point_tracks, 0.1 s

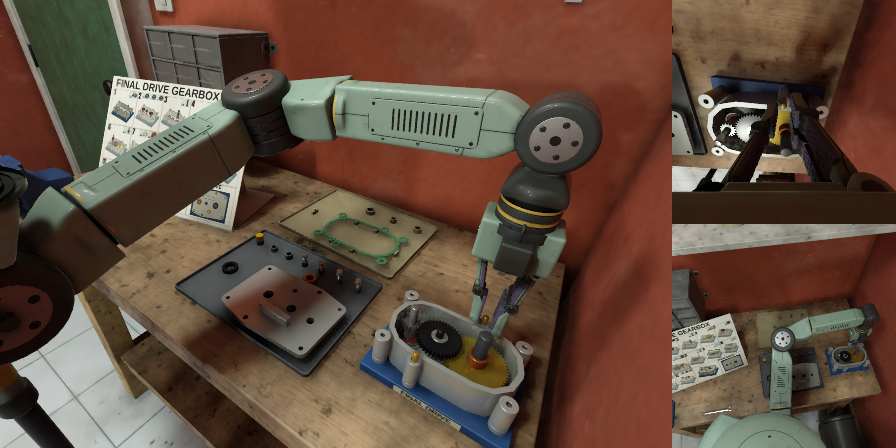R 207 118 461, -4 85 53, 87 29 -40, 16. Base. Camera 432, 4 -84 -54
0: (516.1, 237.5, 0.397)
1: (474.3, 305.5, 0.468)
2: (501.9, 315.8, 0.454)
base: (0.000, 0.000, 0.000)

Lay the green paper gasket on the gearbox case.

0: (511.7, 220.9, 0.395)
1: (467.4, 290.6, 0.468)
2: (501.2, 302.6, 0.450)
